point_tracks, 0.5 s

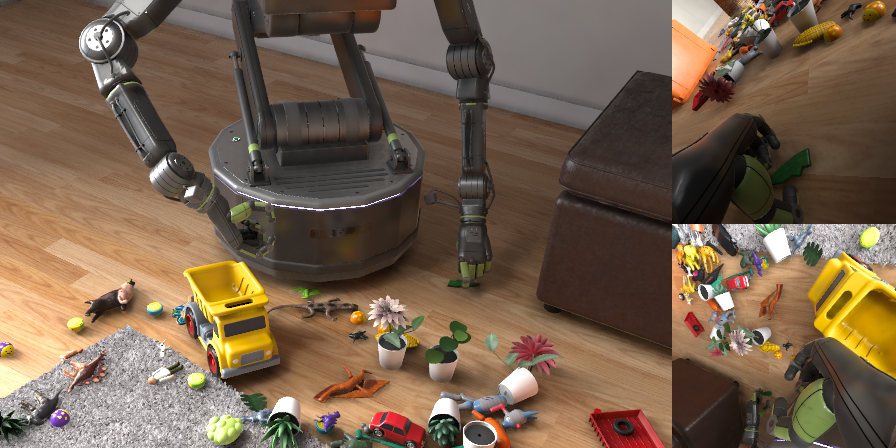R -113 9 1547, 95 -3 30, -4 98 22, 13, tips 18 27 106, 17 66 108, 6 44 74, -10 40 66, -21 39 60. L 297 134 1892, -3 86 51, 4 -50 86, 30, tips 16 -16 107, 16 -78 107, 6 -44 74, -10 -40 66, -22 -39 60. Camera 1119, 3 -85 -53
0: (213.5, 229.6, 1.511)
1: (276.2, 219.1, 1.543)
2: (275.9, 235.9, 1.550)
3: (0.018, 0.027, 0.106)
4: (0.017, 0.066, 0.108)
5: (0.006, 0.044, 0.074)
6: (-0.010, 0.040, 0.066)
7: (-0.021, 0.039, 0.060)
10: (467.7, 236.4, 1.831)
11: (460.6, 274.1, 1.914)
12: (462.7, 286.2, 1.870)
13: (0.016, -0.016, 0.107)
14: (0.016, -0.078, 0.107)
15: (0.006, -0.044, 0.074)
16: (-0.010, -0.040, 0.066)
17: (-0.022, -0.039, 0.060)

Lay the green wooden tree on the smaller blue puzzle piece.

0: (213.5, 229.6, 1.511)
1: (276.3, 219.0, 1.543)
2: (275.9, 236.0, 1.550)
3: (0.018, 0.027, 0.107)
4: (0.018, 0.066, 0.108)
5: (0.006, 0.044, 0.073)
10: (466.5, 239.7, 1.836)
11: (459.5, 277.2, 1.918)
12: (461.5, 289.4, 1.875)
13: (0.016, -0.015, 0.107)
14: (0.015, -0.078, 0.108)
16: (-0.010, -0.040, 0.067)
